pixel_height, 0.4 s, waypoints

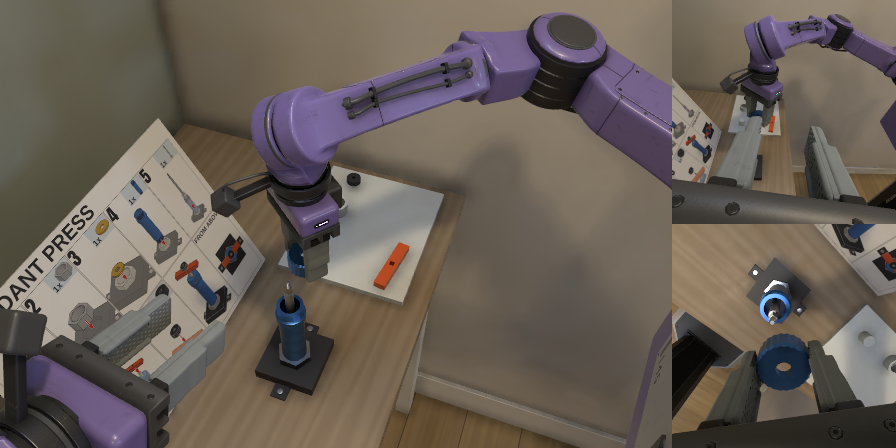R -43 644 524, 1 100 0, -50 0 87, 45. L -121 431 277, 46 31 84, 88 0 -48, 42. Base. Camera 871, 0 74 67, 100 1 0

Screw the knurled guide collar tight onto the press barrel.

R301258229499492500494 L183328440500500499500 B500500500
